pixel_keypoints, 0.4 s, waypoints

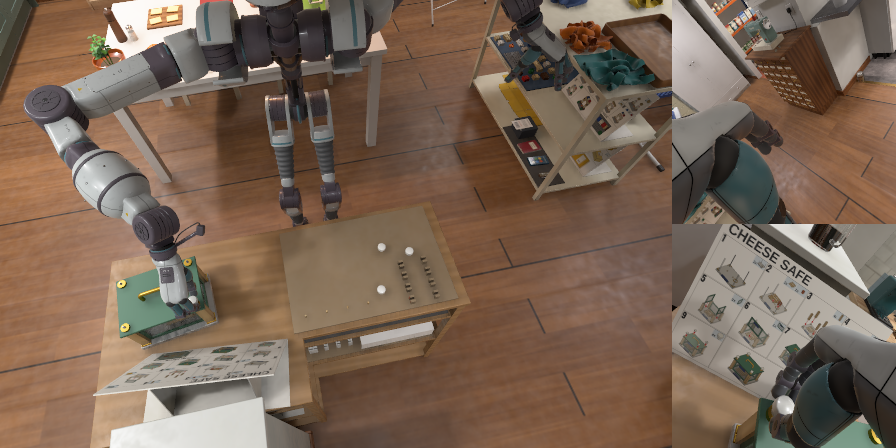R -407 214 1087, 5 51 86, 7 85 -51, 18, tips 21 38 153, 34 76 154, 10 77 155. L 604 -436 1171, 5 51 86, -96 -21 18, 119, tips 22 14 152, 30 -130 154, 6 -130 154. Base. Camera 1210, -4 -52 -86

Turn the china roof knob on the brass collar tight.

R339588500359606495353616505t501513496i499494498m499492497 L712232500
